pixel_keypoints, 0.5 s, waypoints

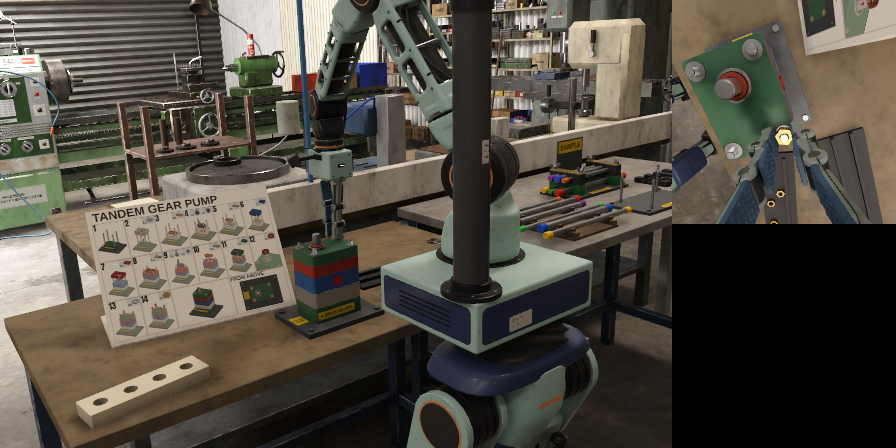R -4 11 1488, 5 96 27, -50 -21 84, 17. Base. Camera 608, -5 -96 -27

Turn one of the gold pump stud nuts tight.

R494429500507508501488504500 B500500500
